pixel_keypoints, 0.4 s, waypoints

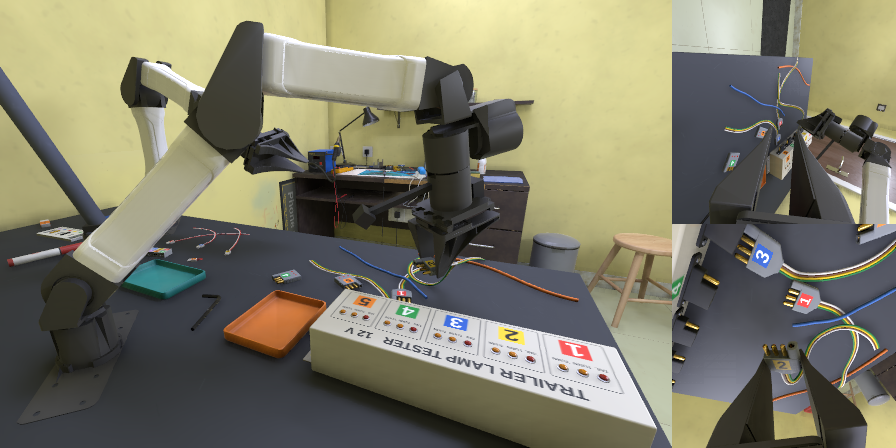R 148 64 488, 23 87 44, -38 -33 86, 33. L -79 -137 728, 79 59 -15, 40 -69 -61, 25. Camera 279, -2 -96 -30

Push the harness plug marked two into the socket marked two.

R624490413650603440619592411 L426367502468398503462421503
